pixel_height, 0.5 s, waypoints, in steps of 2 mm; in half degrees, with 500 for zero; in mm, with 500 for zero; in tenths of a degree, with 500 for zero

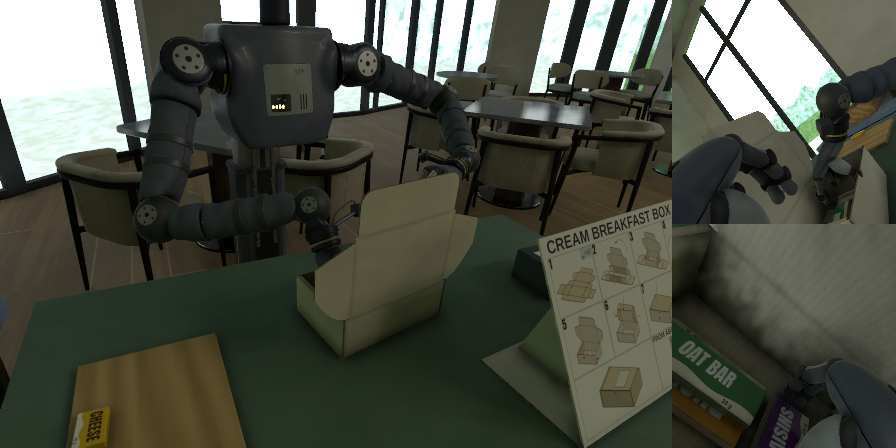R 40 512 652, 0 100 0, 61 0 -79, 62, tips 15 9 125, 24 86 125, 6 86 125, -10 43 56, -22 42 51. L 205 370 864, -42 71 -57, 42 71 57, 27, tips 15 -26 124, 24 -67 125, 7 -68 125, -10 -40 66, -22 -39 60. Base. Camera 1311, 1 44 90, 100 -3 0

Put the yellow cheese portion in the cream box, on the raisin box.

R347312399500501500528t500485500i500514500m500514500r500498507l500499506 L419205470500500499499t500500500i500500500m500500500r500500500l500500499
